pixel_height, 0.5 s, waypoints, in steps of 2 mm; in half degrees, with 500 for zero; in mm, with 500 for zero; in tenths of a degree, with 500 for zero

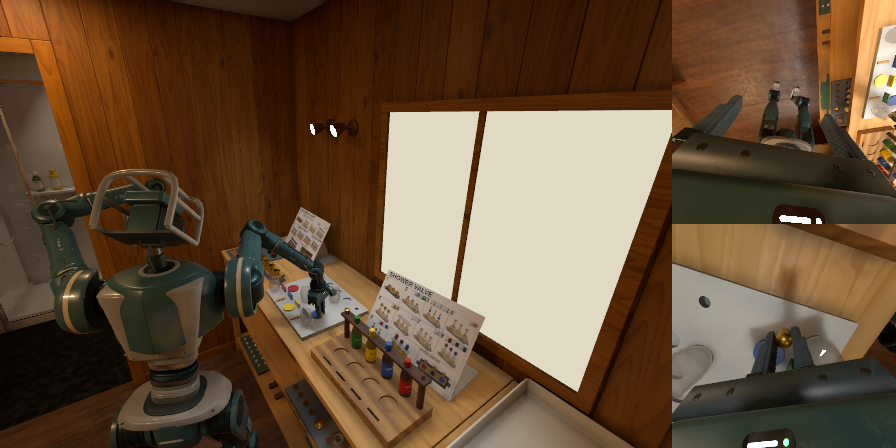R -67 823 1114, 7 100 -3, -46 0 -89, 21. L -669 458 1101, 0 100 0, 99 0 16, 110. Base. Camera 893, 0 34 94, 100 0 0

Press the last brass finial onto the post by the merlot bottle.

R324314055500496500479 L165237217 B500500500
